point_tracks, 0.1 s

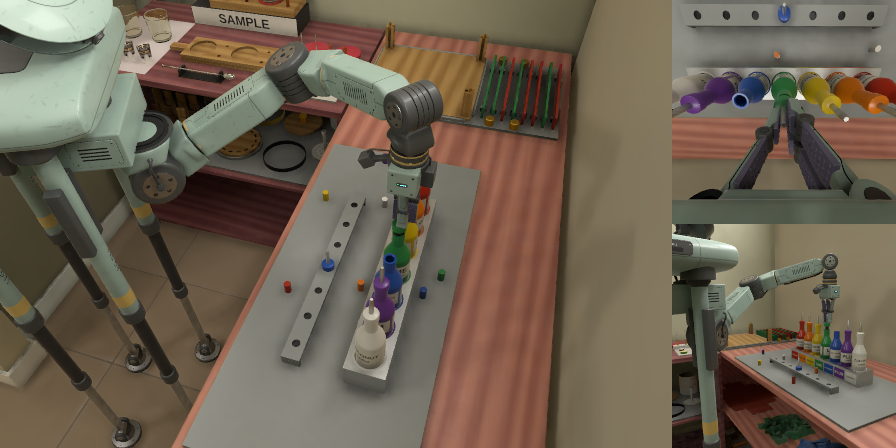R 126 -13 994, 4 67 74, 31 -71 63, 7. Base. Camera 981, -4 -67 -74
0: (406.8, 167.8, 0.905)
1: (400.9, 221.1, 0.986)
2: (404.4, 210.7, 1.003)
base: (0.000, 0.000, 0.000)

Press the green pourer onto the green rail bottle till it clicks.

0: (405.9, 178.2, 0.923)
1: (400.7, 228.3, 1.006)
2: (403.2, 220.7, 1.018)
